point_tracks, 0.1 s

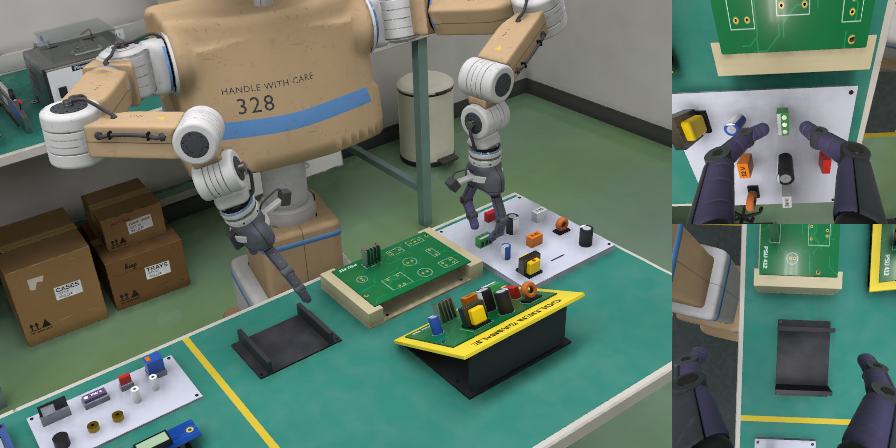R -96 87 1414, 35 69 63, 54 40 -74, 126, tips 0 -91 135, 0 90 136. L 288 9 1607, 8 86 51, -54 -39 74, 35, tips 0 26 146, 0 -25 146. Base. Camera 898, -8 -86 -51
0: (249.5, 225.7, 1.337)
1: (258.6, 255.3, 1.467)
2: (300.6, 293.6, 1.360)
3: (0.000, -0.091, 0.135)
4: (0.000, 0.090, 0.136)
10: (483.7, 172.8, 1.545)
11: (473.7, 221.9, 1.627)
12: (492.6, 233.2, 1.586)
13: (0.000, 0.026, 0.146)
14: (0.000, -0.025, 0.146)
base: (0.000, 0.000, 0.000)

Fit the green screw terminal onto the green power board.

0: (249.4, 225.8, 1.337)
1: (258.6, 255.4, 1.467)
2: (300.7, 293.6, 1.360)
4: (0.000, 0.091, 0.135)
10: (483.9, 175.4, 1.548)
11: (475.1, 225.1, 1.627)
12: (491.3, 234.7, 1.592)
13: (0.000, 0.022, 0.146)
14: (0.000, -0.020, 0.146)
